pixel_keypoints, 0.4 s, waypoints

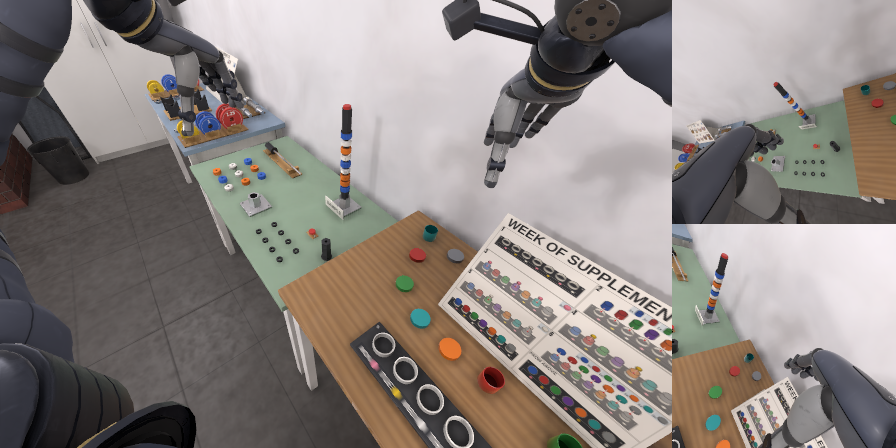R 224 -96 403, 0 72 69, 39 -64 66, 96, tips 15 -12 123, 21 106 124, 4 106 125, -13 107 122, -28 104 102. L -198 -180 459, 0 72 69, -39 64 -66, 96, tips 15 12 123, 21 -106 124, 4 -106 125, -13 -107 122, -28 -104 102. Base. Head 23 44. Camera 705, 0 -72 -69

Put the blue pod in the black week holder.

R695258496654430496656372497 L350200496351355497399315497 B564500501
